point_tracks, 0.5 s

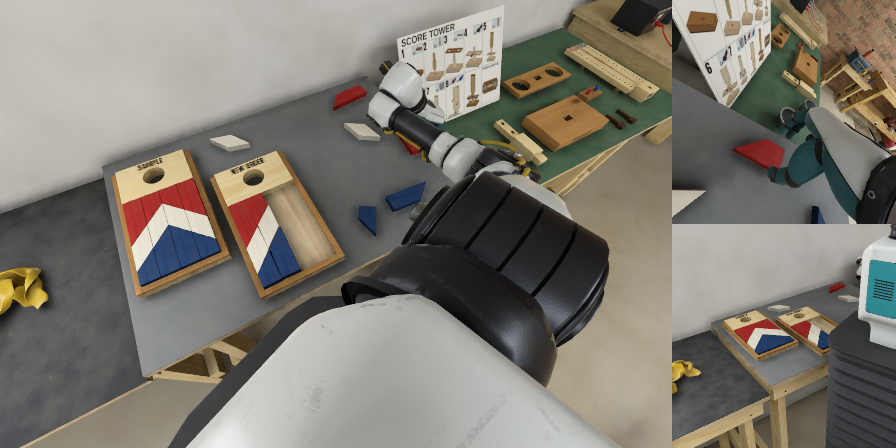R 233 -254 850, 0 50 87, 92 -33 19, 55, tips 15 12 124, 23 82 125, 6 82 125, -10 40 66, -22 39 60. Base. Head -48 60. Camera 667, 0 -49 -87
0: (429.0, 96.5, 0.746)
1: (405.9, 136.8, 0.843)
2: (429.0, 129.5, 0.857)
3: (0.015, 0.012, 0.124)
4: (0.023, 0.082, 0.125)
5: (0.006, 0.082, 0.125)
6: (-0.010, 0.040, 0.066)
7: (-0.022, 0.039, 0.060)
base: (0.000, 0.000, 0.000)
head: (-0.838, 1.048)

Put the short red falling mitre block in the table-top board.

0: (425.0, 106.8, 0.773)
1: (404.0, 144.5, 0.870)
2: (424.6, 137.9, 0.883)
3: (0.015, 0.015, 0.124)
4: (0.023, 0.080, 0.125)
5: (0.006, 0.081, 0.125)
7: (-0.021, 0.039, 0.060)
